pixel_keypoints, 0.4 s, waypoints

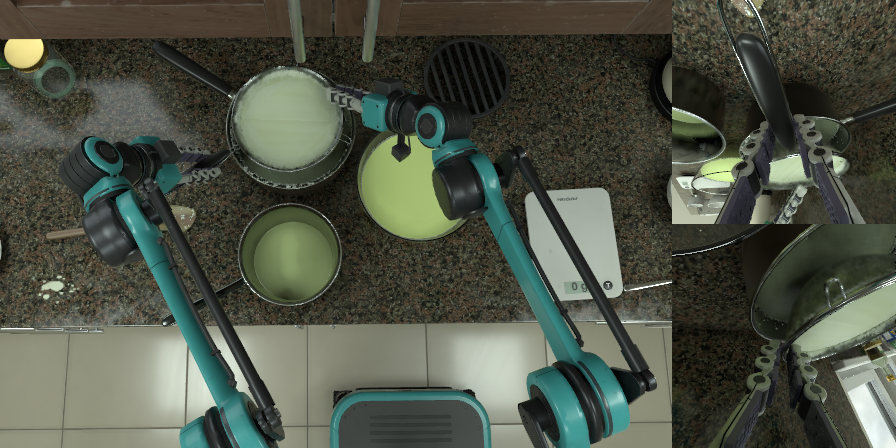R 6 -233 1107, -61 -33 72, -79 31 -52, 9. L -230 -104 1083, 42 -10 90, -53 -83 16, 23. Camera 2126, 0 -19 -98

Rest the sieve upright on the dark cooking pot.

R545334532507313527498317532 L328421533370413528375426531
